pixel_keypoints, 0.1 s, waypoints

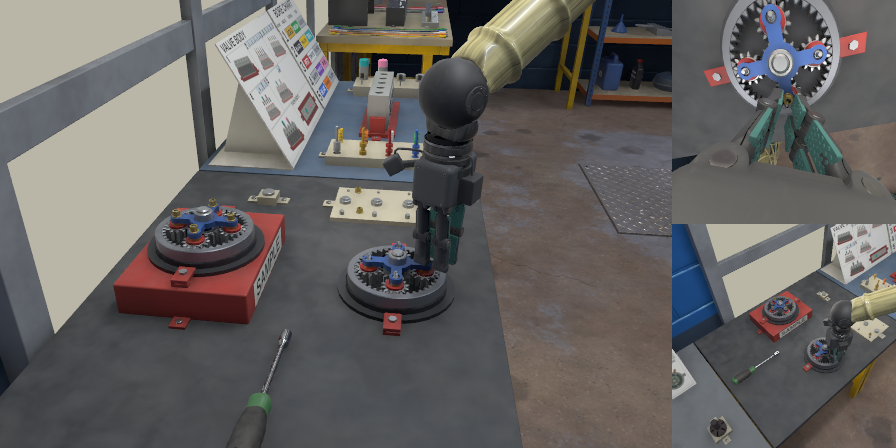R 143 40 850, -1 88 47, 60 -37 71, 15. Base. Camera 509, 0 -88 -47

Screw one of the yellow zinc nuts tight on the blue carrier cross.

R608421511602543509599527511 B500500500
